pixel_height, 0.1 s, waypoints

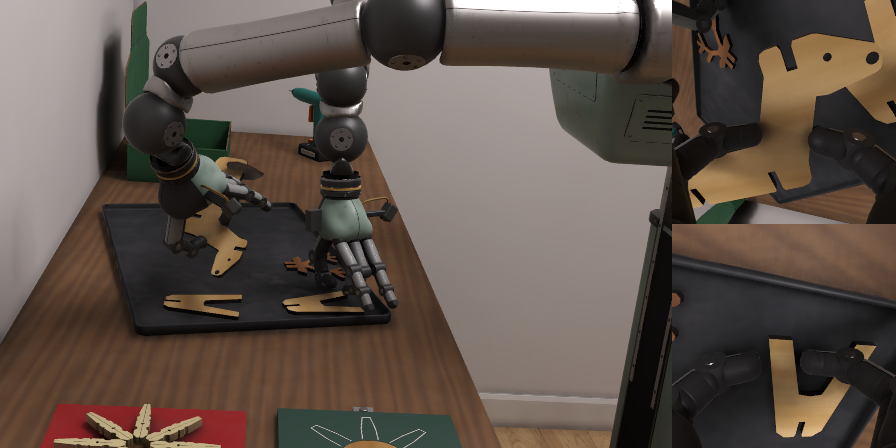R 52 542 1363, 8 99 -11, 56 -13 -82, 24, tips 0 -24 128, 23 97 134, 0 18 128, -23 100 131. L -132 448 1315, 29 77 57, -63 60 -50, 29, tips 0 25 130, 23 -79 145, 0 -22 131, -23 -79 145. Base. Camera 554, 3 30 95, 100 -8 0

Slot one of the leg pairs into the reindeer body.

R339297004499499500506t500499502i500505495m500505503r500502498 L214232106500500500486t500490495i500500500m500517492r500500500
